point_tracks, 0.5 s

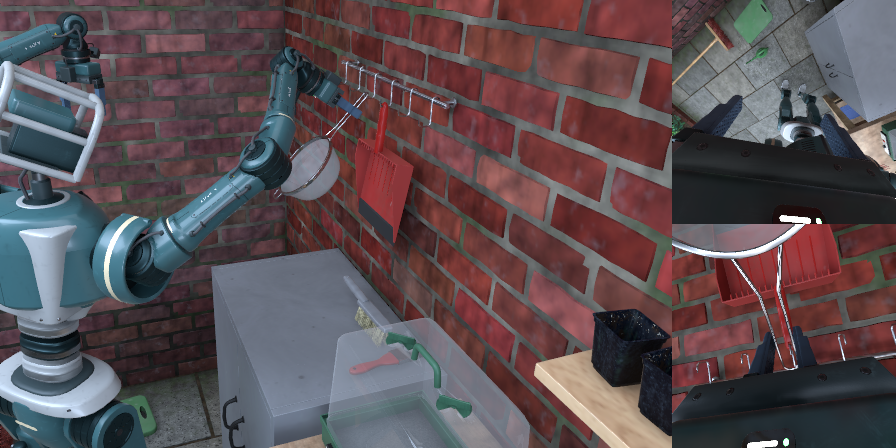R 43 -278 1484, 75 42 51, -36 -39 85, 25. L -662 -302 1580, -3 91 41, 91 19 -36, 110. Camera 1844, 3 -91 -41
0: (315.2, 83.7, 1.422)
1: (355.8, 112.3, 1.465)
2: (348.8, 108.0, 1.503)
10: (76.2, 61.2, 1.531)
11: (102.1, 110.9, 1.557)
12: (64.2, 105.0, 1.603)

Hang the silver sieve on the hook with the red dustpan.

0: (316.7, 81.0, 1.421)
1: (355.3, 108.4, 1.475)
2: (352.2, 106.5, 1.491)
10: (76.1, 61.1, 1.531)
11: (102.0, 110.8, 1.556)
12: (64.1, 104.9, 1.603)
